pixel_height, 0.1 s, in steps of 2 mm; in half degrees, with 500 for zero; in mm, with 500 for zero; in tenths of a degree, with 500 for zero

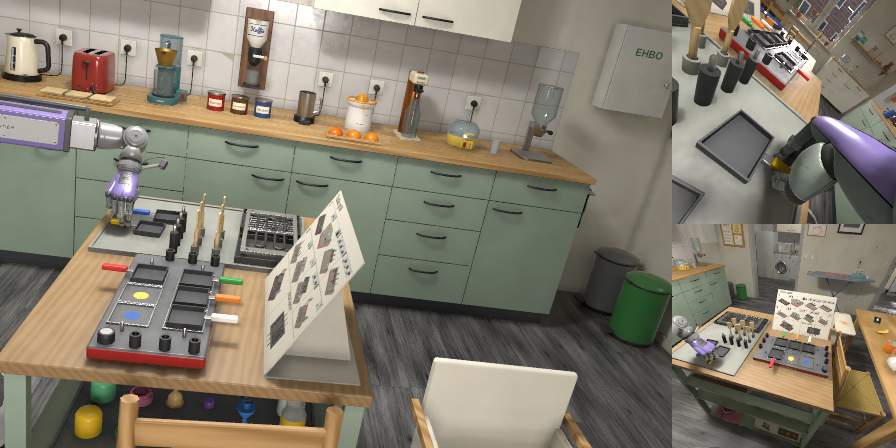R -469 690 1641, -1 100 0, 7 0 -100, 10, tips 15 35 122, 23 61 122, 6 60 123, -8 30 74, -17 31 65. Base. Camera 1580, 6 34 94, 99 -17 0

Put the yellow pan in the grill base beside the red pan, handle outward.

R126220445500500500490t503526488i498487496m499486493r500499495l501499495 B500500500
